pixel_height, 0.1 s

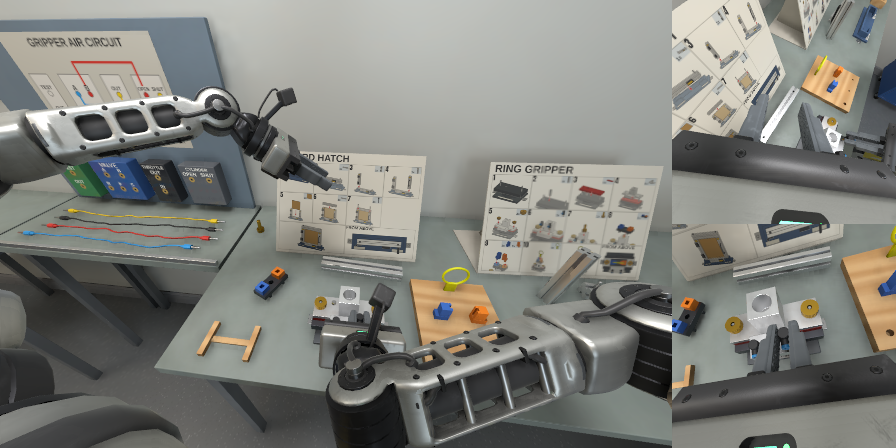R 43 386 218, 8 62 78, 99 1 -11, 12. L -27 207 419, 77 62 16, 20 0 -98, 38. Base. Head 22 38. Camera 495, 0 61 79, 100 0 0

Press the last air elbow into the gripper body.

R359318106500500500488 L322178288 B500500500
